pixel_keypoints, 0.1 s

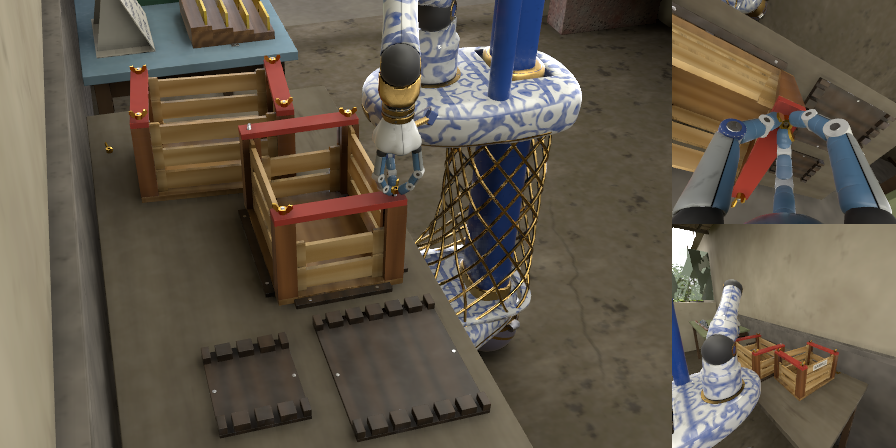R 111 -74 1688, 0 81 59, 20 58 -79, 11, tips 0 -12 146, 13 8 146, -12 7 146. Base. Camera 1953, 0 -80 -59

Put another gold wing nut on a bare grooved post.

R559361500555439497558447502t500506497i487493493m512496494 B500500500
